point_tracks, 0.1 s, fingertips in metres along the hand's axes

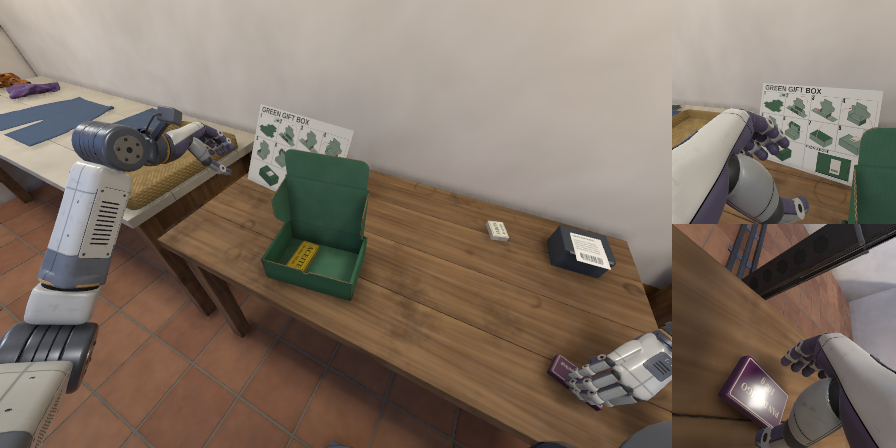R 519 312 528, -22 47 85, -76 47 -46, 77, tips 15 2 125, 21 93 126, 4 95 125, -12 95 121, -28 95 107. L -253 -152 600, 51 33 79, 16 87 -47, 58, tips 15 -10 124, 21 -83 126, 4 -83 125, -13 -83 122, -28 -86 109. Base. Head -7 45. Camera 640, 0 -71 -70
0: (666.3, 378.2, 0.426)
1: (595.9, 358.9, 0.550)
2: (581.3, 394.1, 0.506)
3 thumb: (0.015, 0.002, 0.125)
4 index: (0.021, 0.093, 0.126)
5 middle: (0.004, 0.095, 0.125)
6 ring: (-0.012, 0.095, 0.121)
7 little: (-0.028, 0.095, 0.107)
10: (174.2, 124.7, 0.504)
11: (225.3, 170.6, 0.582)
12: (226.6, 145.3, 0.618)
13 thumb: (0.015, -0.010, 0.124)
14 index: (0.021, -0.083, 0.126)
15 middle: (0.004, -0.083, 0.125)
16 ring: (-0.013, -0.083, 0.122)
17 little: (-0.028, -0.086, 0.109)
base: (0.000, 0.000, 0.000)
head: (-0.125, 0.781)

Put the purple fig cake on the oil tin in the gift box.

0: (656.2, 382.5, 0.439)
1: (589.8, 362.8, 0.563)
2: (575.0, 396.8, 0.520)
3 thumb: (0.015, 0.001, 0.125)
4 index: (0.021, 0.094, 0.126)
5 middle: (0.005, 0.095, 0.125)
6 ring: (-0.012, 0.092, 0.121)
7 little: (-0.028, 0.093, 0.108)
10: (174.1, 124.5, 0.504)
11: (225.3, 170.5, 0.581)
12: (226.5, 145.2, 0.618)
